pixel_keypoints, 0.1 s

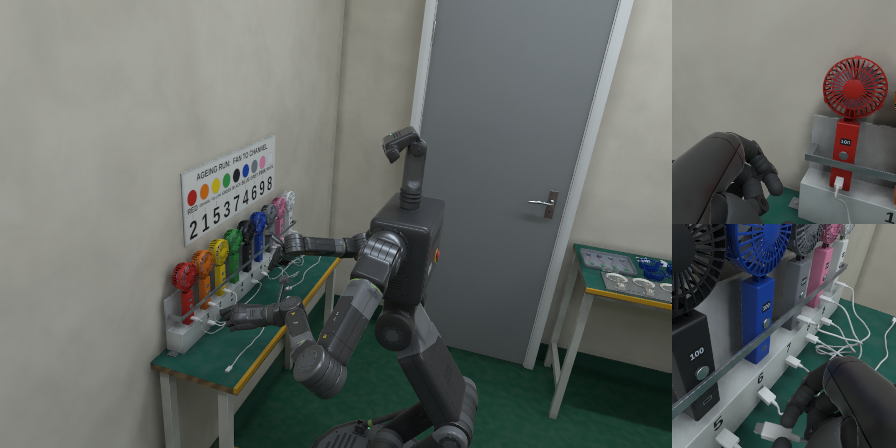R -261 172 1934, -55 74 38, 9 -40 91, 2, tips 17 34 106, 18 57 109, 7 45 63, -10 43 56, -22 42 51. L -316 289 1508, -55 37 75, 84 22 50, 12, tips 18 -28 107, 17 -66 108, 6 -44 74, -10 -40 66, -22 -39 60. Base. Camera 1023, 7 -92 -38

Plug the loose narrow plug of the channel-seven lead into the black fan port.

R446533496431565504432563498t500503499i501496498m500499502r500499501l501500501 L413624500402639500392637500t500500500i500500500m500500500r500500500l500500499 B500500500
